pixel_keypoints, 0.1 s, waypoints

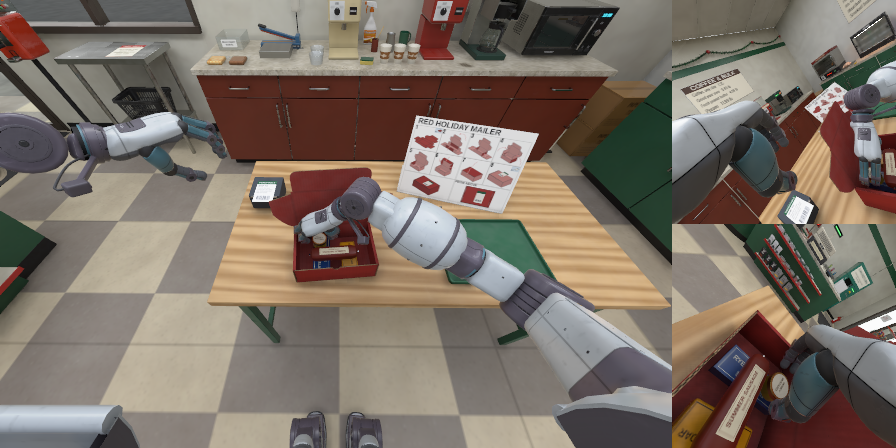R -56 42 773, -2 35 94, -100 7 -5, 60, tips 22 17 153, 30 98 155, 6 99 155. L -291 -140 533, 35 24 90, -62 78 3, 46, tips 22 -25 153, 30 -91 154, 6 -92 154. Base. Head 0 52. Camera 714, 0 -62 -79

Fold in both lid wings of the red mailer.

R480490453496510460468513459t499500500i500499500m499500500 L317359500362426501382389500t500500500i500500500m500500500 B499500500 E501500
